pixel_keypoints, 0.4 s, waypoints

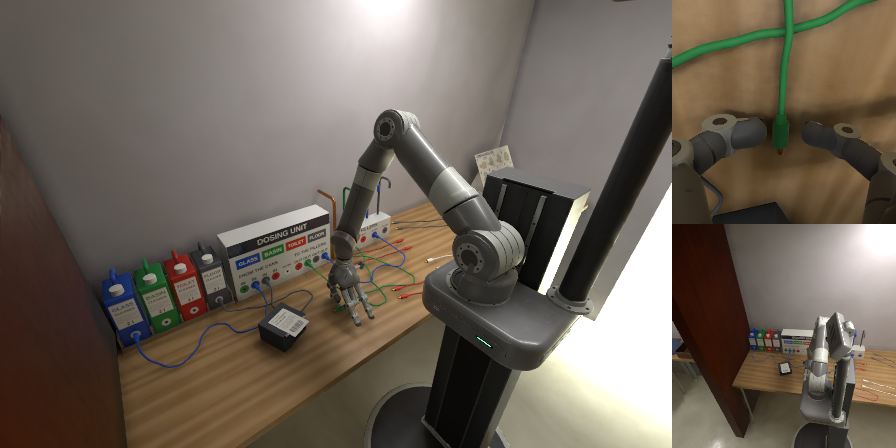R 24 305 1146, -3 93 38, 62 31 -72, 28, tips 0 -27 158, 30 125 156, 0 25 160, -30 122 159. Base. Camera 841, -1 -88 -48

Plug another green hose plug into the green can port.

R506583507502619503508626511t500505499i500500500m500492500r500503498 B500500500
